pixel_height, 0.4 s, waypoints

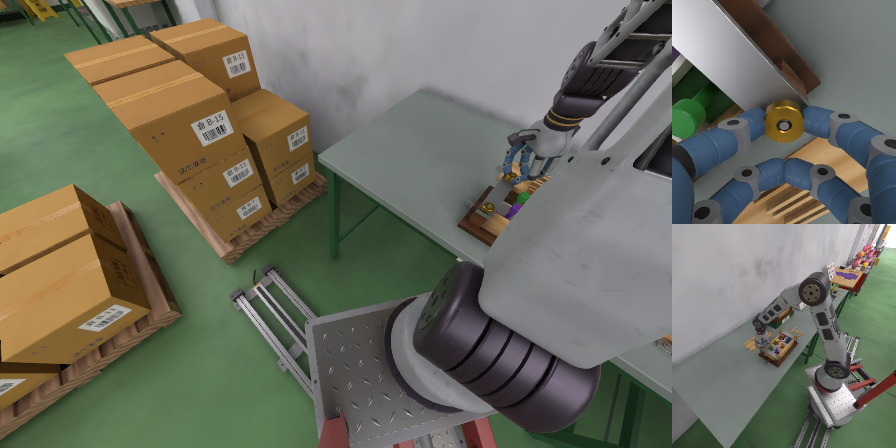R 490 424 443, 12 99 1, -10 0 99, 19, tips 18 -17 146, 18 18 146, -18 5 142, -18 -5 142. Base. Camera 519, 0 83 56, 100 0 0

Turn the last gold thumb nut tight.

R519177096500604500485t501530484i500459476m500474483r500527482
